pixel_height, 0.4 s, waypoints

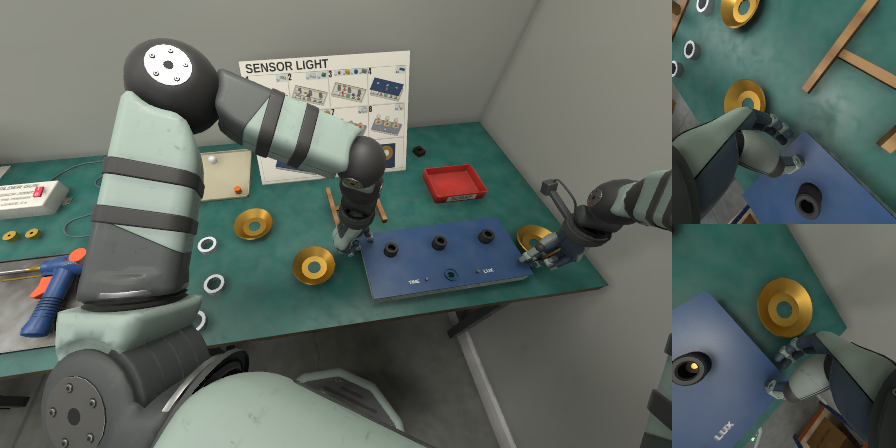R 411 506 267, -55 83 -11, 82 56 13, 26, tips 12 20 104, 20 59 105, 6 59 105, -8 34 55. L 57 507 311, 56 83 8, 81 -56 15, 26, tips 13 -20 105, 20 -58 105, 5 -59 105, -8 -34 55. Base. Head 22 54. Camera 547, 0 81 58, 100 0 0

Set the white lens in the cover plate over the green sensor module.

R534250084500500500501t500500500i500501500m500500500r500500500 L366230087t500500500i500500500m500500500r500500500 B500500500
